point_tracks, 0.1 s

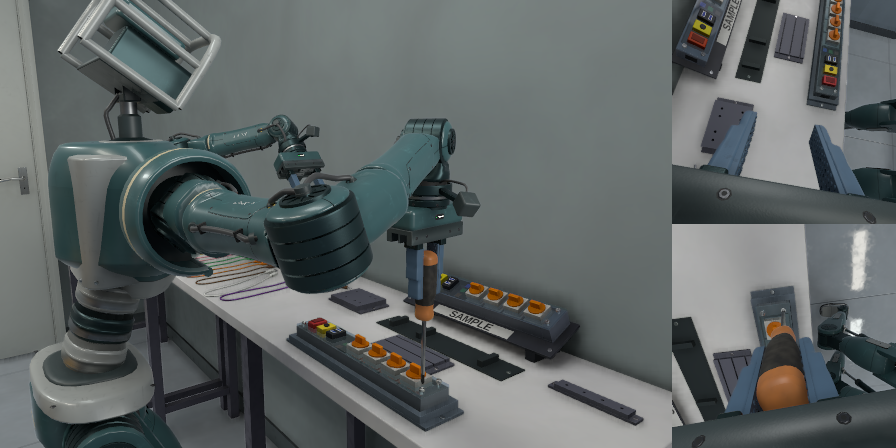R 128 91 758, 1 98 19, -76 13 -64, 29. L -53 -64 1241, 38 83 -40, -83 11 -55, 50. Base. Camera 1288, -1 -98 -18
0: (425.3, 204.1, 0.735)
1: (434.3, 282.9, 0.773)
2: (412.2, 289.8, 0.742)
10: (294.6, 156.3, 1.289)
11: (299.5, 197.3, 1.221)
12: (324.9, 194.8, 1.260)
base: (0.000, 0.000, 0.000)

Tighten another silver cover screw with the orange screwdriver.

0: (426.0, 204.1, 0.735)
1: (425.5, 284.3, 0.767)
2: (422.7, 288.3, 0.748)
10: (294.6, 156.4, 1.289)
11: (299.6, 197.4, 1.221)
12: (324.9, 194.9, 1.260)
